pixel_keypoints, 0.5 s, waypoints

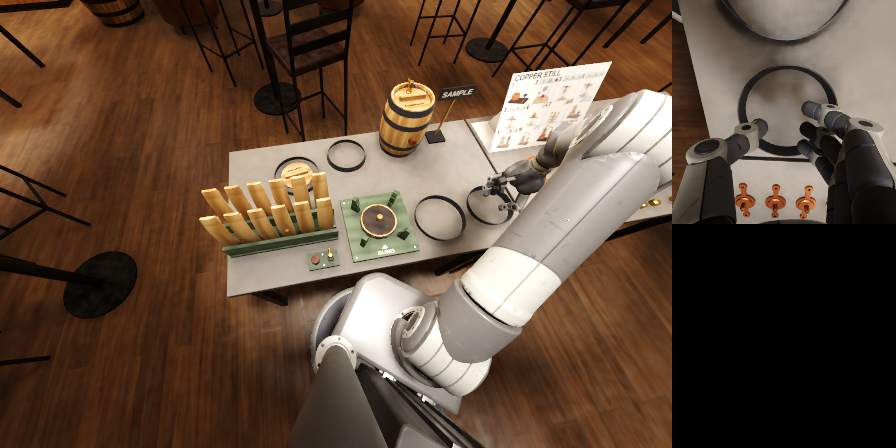R 610 -96 836, 0 42 91, -18 -89 42, 43, tips 0 -34 176, 30 31 178, 0 32 178, -30 31 178. Base. Camera 797, 0 -42 -91

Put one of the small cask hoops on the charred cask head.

R685431501666473498657448503t500499500i500502500m500501500r500502500 B500500500
